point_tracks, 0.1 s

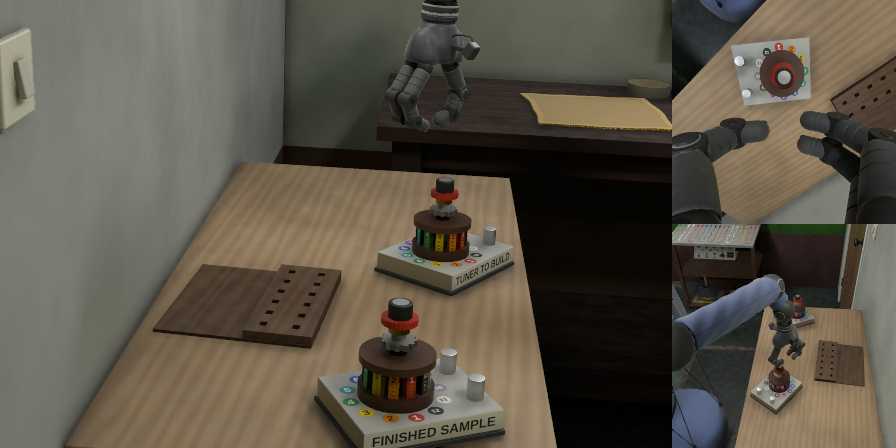R 154 -164 1882, -8 95 31, -75 15 -65, 31, tips 0 -28 159, 15 26 160, -15 26 160. Base. Camera 718, 4 -94 -33
0: (434.2, 54.7, 1.845)
1: (437.0, 124.3, 1.899)
2: (415.7, 127.0, 1.866)
3: (0.000, -0.028, 0.159)
4: (0.015, 0.026, 0.160)
5: (-0.015, 0.026, 0.160)
base: (0.000, 0.000, 0.000)

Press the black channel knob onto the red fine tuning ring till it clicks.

done
